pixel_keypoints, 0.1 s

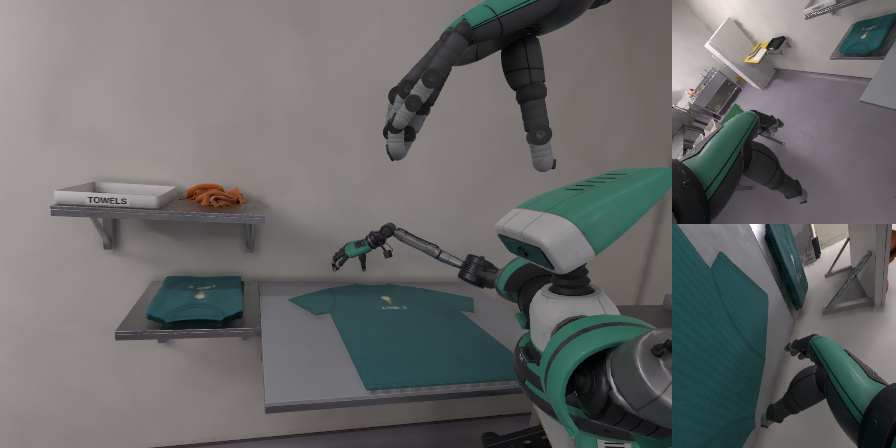R 53 173 1425, -20 76 62, -97 -7 -23, 96, tips 15 -12 123, 21 106 124, 4 106 125, -13 107 122, -28 104 102. L 113 -62 312, -9 98 19, 97 13 -22, 96, tips 15 12 123, 21 -106 124, 4 -106 125, -13 -107 122, -28 -104 102. Base. Camera 1354, 9 -98 -19

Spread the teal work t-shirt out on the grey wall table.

R521534501528567501499566501t500500500i500500500m500500500r500500500l500500500 L654161499 B500500500
